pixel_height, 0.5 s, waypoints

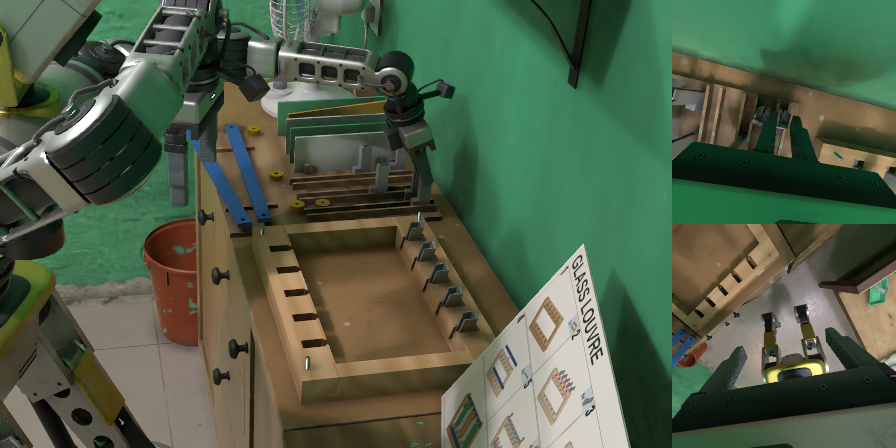R -147 615 1183, 0 100 0, -18 0 -98, 110. L 199 860 1687, 33 94 8, 25 0 -97, 19. Base. Camera 941, 2 50 87, 100 -5 0

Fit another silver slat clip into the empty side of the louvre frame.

R194172326 L422180069 B499500500
